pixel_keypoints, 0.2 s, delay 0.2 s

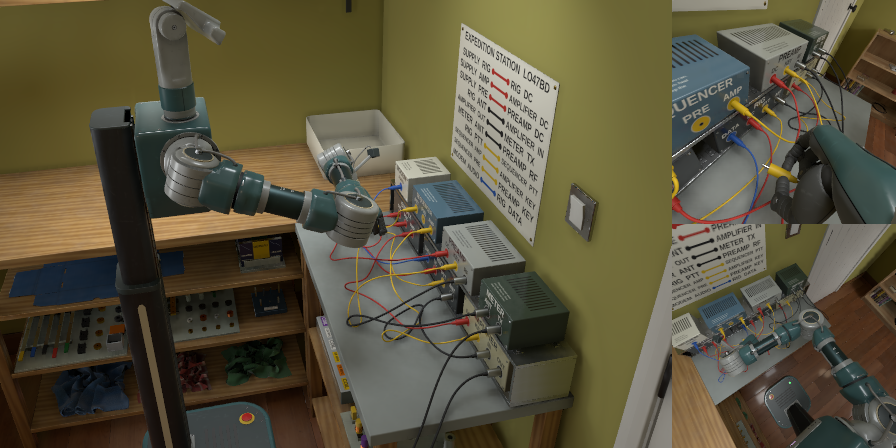R 109 21 1745, 28 69 66, 45 52 -73, 0, tips 18 35 105, 19 56 107, 7 45 63, -10 43 56, -22 42 51. Base. Camera 1031, -1 -86 -51

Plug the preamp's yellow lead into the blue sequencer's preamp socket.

R540452518550498515553507511t502519488i504481487m500499501r500500500l501499501 B500500500
